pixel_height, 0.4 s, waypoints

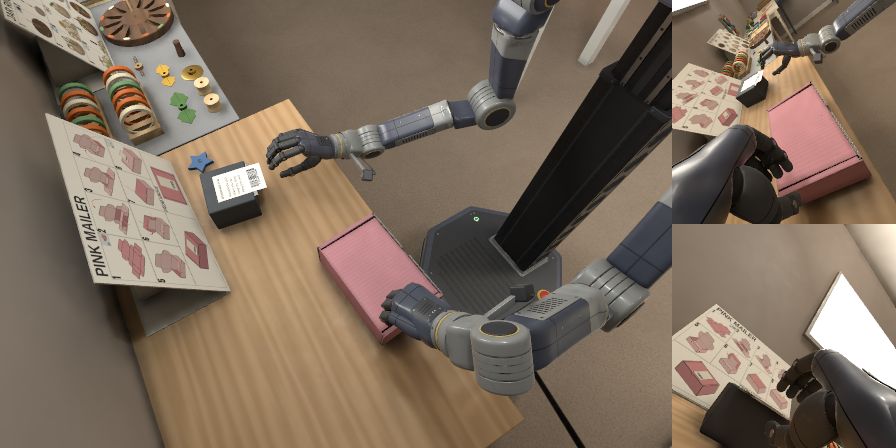R -169 751 569, -87 37 -32, -35 -93 -13, 35, tips 15 22 124, 21 72 125, 4 72 125, -12 73 122, -27 74 109. L 104 696 198, -2 100 5, 66 5 -75, 24, tips 16 -27 124, 21 -66 125, 4 -66 125, -12 -67 122, -28 -69 110. Base. Camera 832, -4 87 48, 100 5 0

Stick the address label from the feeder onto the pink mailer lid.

R278168081501500499499t500501500i500500500r500500500l500500500 L408315128494502498501t500500500i500501500m500501500r500500500l500500500 B500500500
